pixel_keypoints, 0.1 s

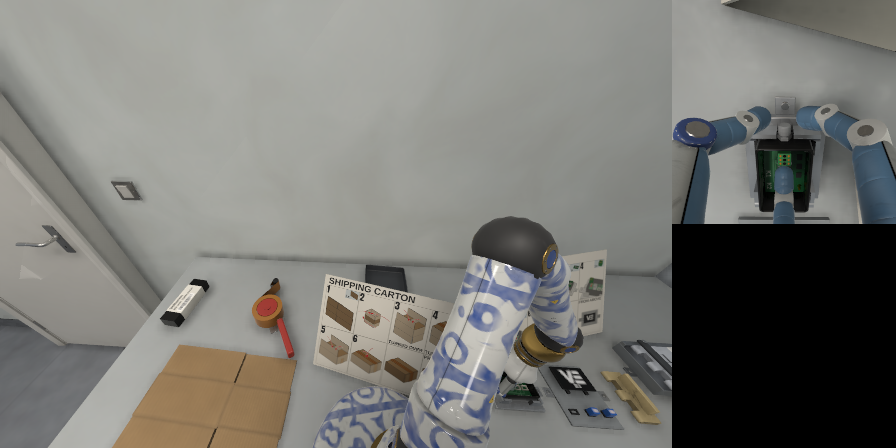R 434 428 626, -13 79 59, 54 -45 71, 46, tips 0 -21 147, 18 10 147, -46 26 146. Base. Camera 1631, 0 -80 -60

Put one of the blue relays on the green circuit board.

R693702486664749482665712492t500501500i499499500m500500500 B500500500
